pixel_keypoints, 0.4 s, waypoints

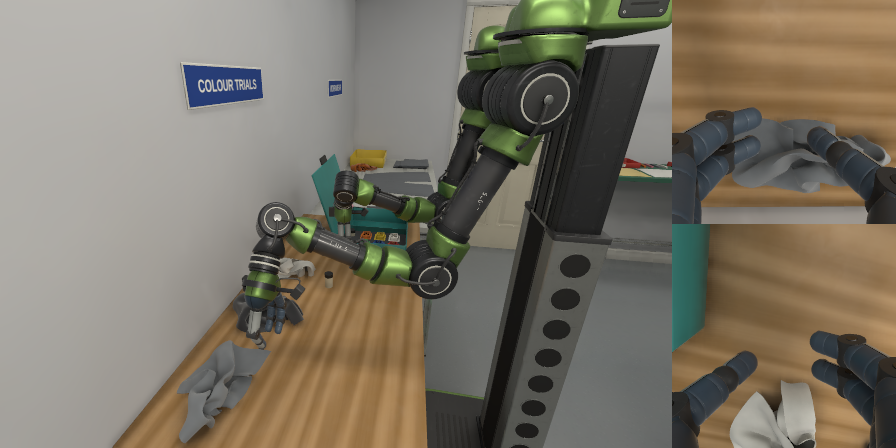R 23 65 1208, 0 92 39, 12 39 -91, 39, tips 0 -28 145, 12 27 147, -12 28 146. L -144 231 733, 1 92 38, -30 37 -88, 33, tips 0 26 145, 12 -25 146, -12 -24 146. Base. Camera 1494, 0 -92 -38

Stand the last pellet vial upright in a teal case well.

R497500432495543439499558428t500500500i500501500m500500500 L426590500424677496438649504t500500500i500500500m500500500 B500500500
